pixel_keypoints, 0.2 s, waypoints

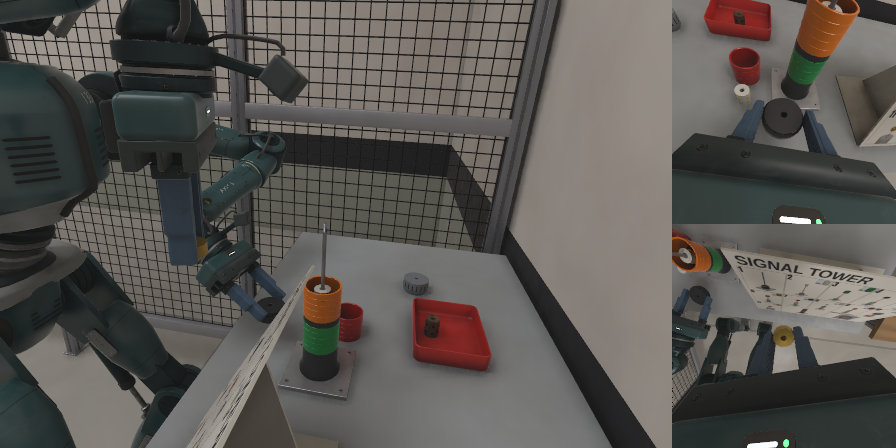R -127 14 315, -5 93 37, 19 37 -91, 27. L -119 140 653, 73 68 -5, -36 32 -88, 55. Base. Camera 1217, 5 -93 -36

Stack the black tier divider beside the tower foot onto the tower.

R336300500353516463349530541 L384509469424593474443568464 B500500500
